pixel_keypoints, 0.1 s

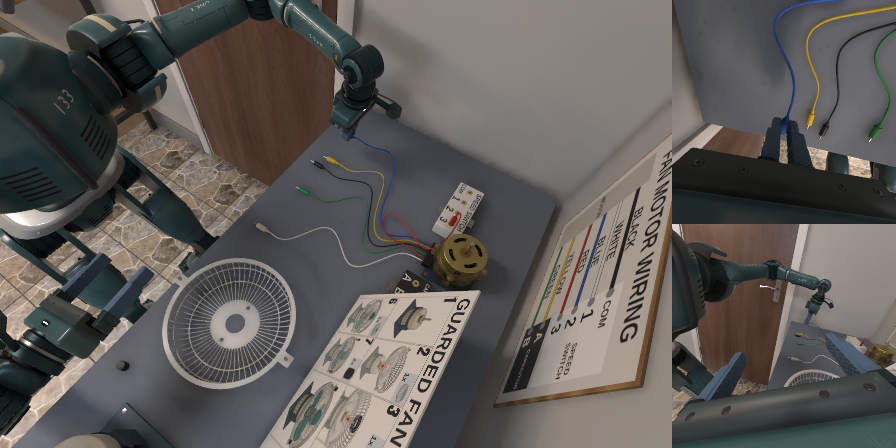R -326 68 529, 42 -73 54, 85 11 -51, 110. L 31 -220 844, -10 35 93, -61 72 -33, 10. Base. Camera 687, 4 -51 -86

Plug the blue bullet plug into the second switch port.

R218672499 L524308464523369467528360462
